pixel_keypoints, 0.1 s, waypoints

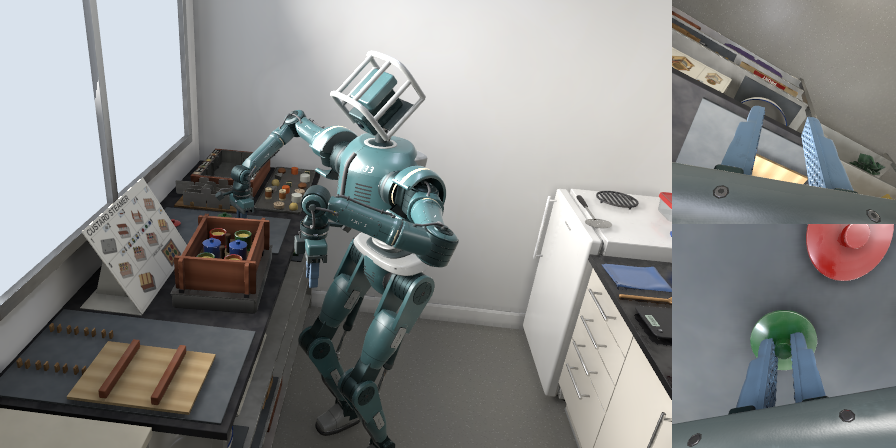R -363 4 2221, -7 89 44, -59 -39 70, 14. L -59 133 1426, -6 89 44, 20 45 -87, 34. Base. Camera 1838, 6 -90 -44

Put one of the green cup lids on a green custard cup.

R404431479406477481403474477 L477515500477587500474570500 B501500500
